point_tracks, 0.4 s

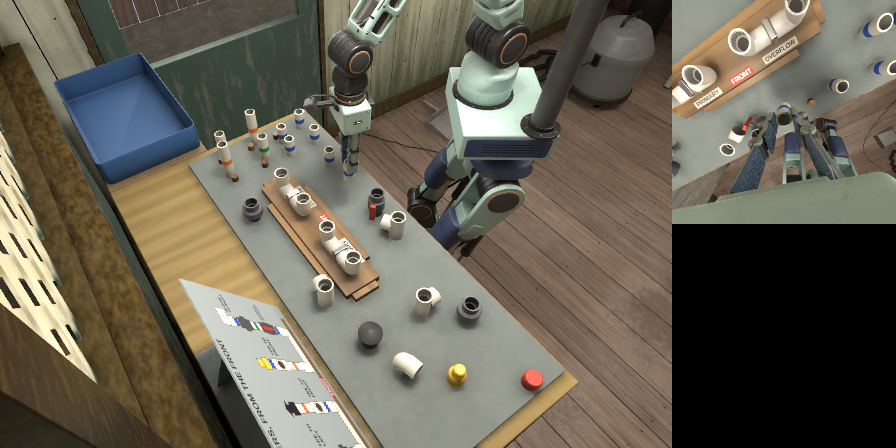R 31 -149 1111, 1 61 79, -33 -74 58, 25. Base. Camera 926, -1 -61 -79
0: (348.6, 119.4, 1.016)
1: (351.6, 166.1, 1.098)
2: (344.8, 153.1, 1.124)
base: (0.000, 0.000, 0.000)

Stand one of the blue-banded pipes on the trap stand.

0: (335.4, 135.9, 0.939)
1: (337.6, 180.8, 1.028)
2: (334.5, 174.5, 1.039)
